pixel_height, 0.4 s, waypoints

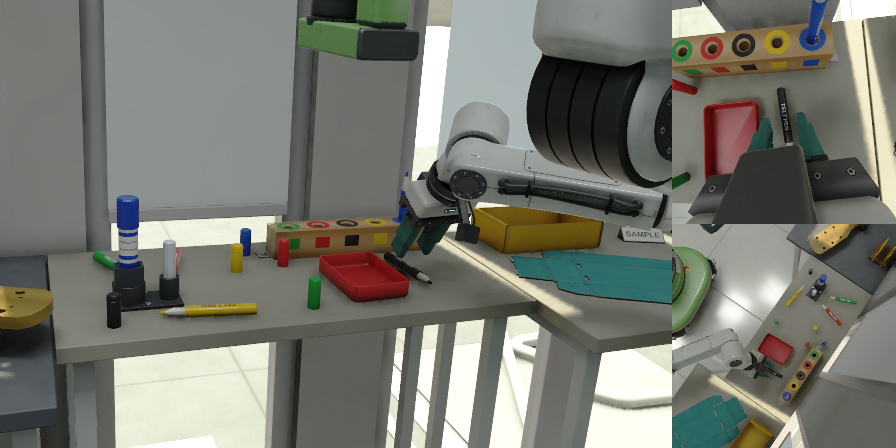R 140 371 1113, -26 84 48, 88 0 48, 36. Camera 420, 2 30 95, 100 -7 0

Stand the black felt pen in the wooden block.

R411257027500500500500
